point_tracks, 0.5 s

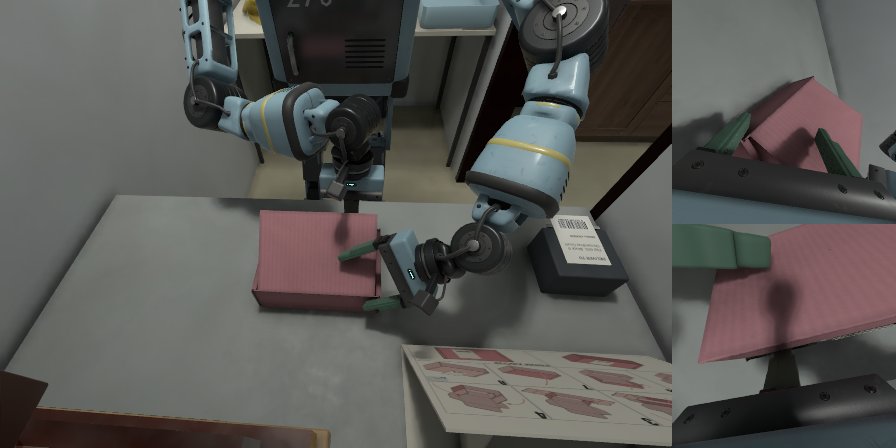R 30 -3 645, 1 76 66, -99 -6 9, 0. L 40 99 564, -79 30 53, -44 -89 -15, 90. Base. Camera 1390, -4 -60 -80
0: (351.3, 169.5, 0.566)
1: (355.2, 221.6, 0.644)
2: (345.2, 221.0, 0.646)
10: (422.0, 263.7, 0.500)
11: (344.1, 252.2, 0.555)
12: (370.9, 306.4, 0.572)
base: (0.000, 0.000, 0.000)

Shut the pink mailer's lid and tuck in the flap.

0: (349.8, 185.7, 0.589)
1: (353.4, 236.6, 0.661)
2: (343.7, 235.9, 0.663)
10: (414.7, 254.0, 0.508)
11: (343.3, 250.9, 0.580)
12: (371.7, 306.4, 0.571)
